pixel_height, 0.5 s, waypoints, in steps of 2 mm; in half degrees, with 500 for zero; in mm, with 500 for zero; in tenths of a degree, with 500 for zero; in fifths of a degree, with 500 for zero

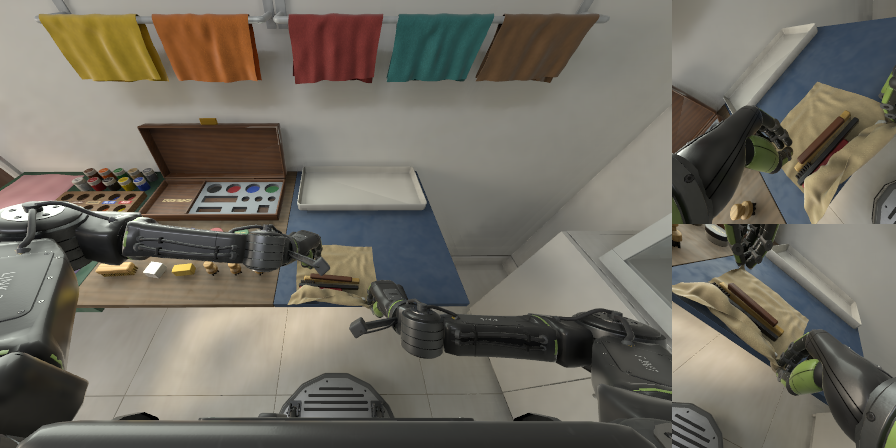R 98 586 223, -10 99 4, -9 -5 99, 0, tips 16 45 122, 21 59 125, 5 54 124, -13 53 122, -28 55 109. L -62 521 317, 6 100 0, -38 2 -93, 1, tips 16 -41 122, 21 -56 124, 4 -59 124, -13 -59 122, -28 -61 109. Base. Head 0 49. Camera 1405, 0 75 66, 100 0 0

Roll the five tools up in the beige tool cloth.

R373306409t500507497i500493498m500498499r500500500l500501500 L336246437503519506508t499506502i500497501m500499501r500500500l500500500
